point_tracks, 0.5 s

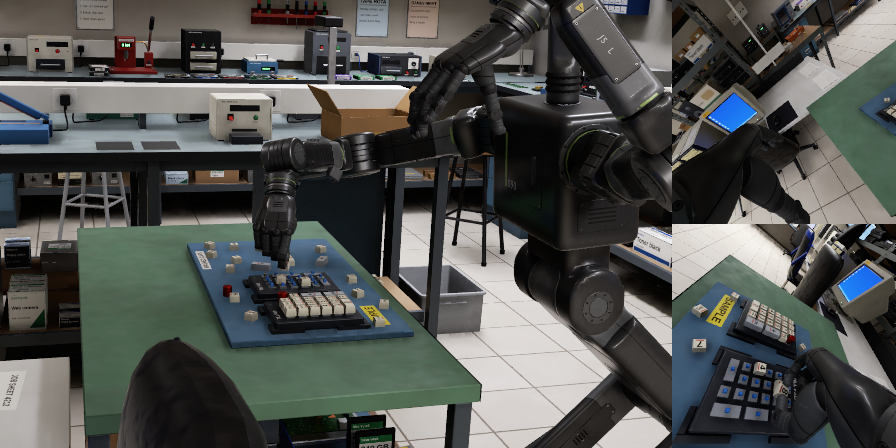R -101 83 1782, -4 97 26, -6 25 -97, 5, tips 18 32 107, 18 60 108, 7 45 63, -10 42 56, -22 42 51. L 160 -128 1229, -4 97 25, 96 -3 27, 96, tips 15 12 123, 21 -106 124, 4 -106 125, -13 -107 122, -28 -104 102. Base. Camera 589, 4 -97 -25
0: (283.5, 205.5, 1.752)
1: (282.5, 264.7, 1.795)
2: (281.0, 268.6, 1.770)
3: (0.018, 0.032, 0.107)
4: (0.018, 0.060, 0.108)
5: (0.007, 0.045, 0.063)
6: (-0.010, 0.042, 0.056)
7: (-0.022, 0.042, 0.051)
10: (463.2, 32.4, 1.199)
11: (497.0, 125.2, 1.245)
12: (415.2, 125.7, 1.213)
13: (0.015, 0.012, 0.123)
14: (0.021, -0.106, 0.124)
15: (0.004, -0.106, 0.125)
16: (-0.013, -0.107, 0.122)
17: (-0.028, -0.104, 0.102)
base: (0.000, 0.000, 0.000)

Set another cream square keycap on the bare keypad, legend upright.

0: (291.5, 210.4, 1.743)
1: (288.6, 270.2, 1.783)
2: (290.9, 273.4, 1.764)
3: (0.018, 0.038, 0.104)
4: (0.019, 0.054, 0.105)
7: (-0.021, 0.041, 0.051)
10: (463.4, 32.4, 1.199)
11: (497.1, 125.3, 1.245)
12: (415.3, 125.6, 1.213)
